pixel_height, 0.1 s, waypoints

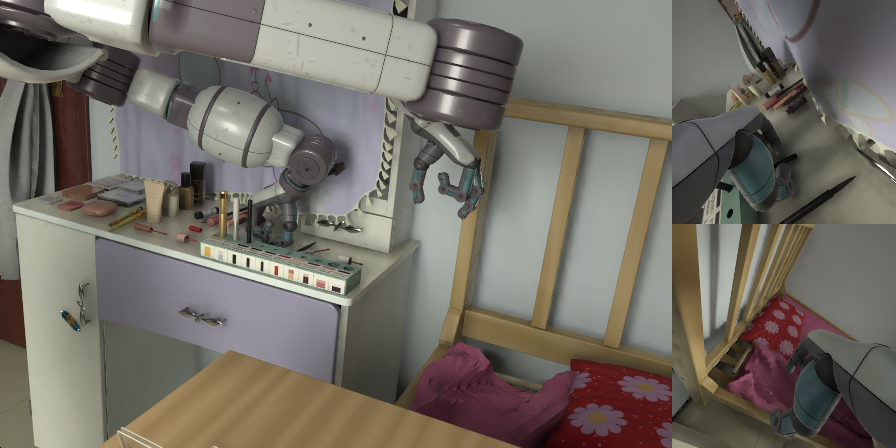R 226 366 1217, -10 99 5, 87 12 -48, 44, tips 20 14 150, 22 102 151, 9 54 93. L -103 548 1406, 0 100 0, 83 0 -56, 6, tips 24 -40 134, 27 -77 136, 9 -55 93. Base. Camera 551, 3 33 94, 100 -8 0

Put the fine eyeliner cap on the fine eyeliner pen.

R441202185500500500499t501500500i500500500m500500499 L269245000501499501499t500500500i500500500m500500499 B500499500
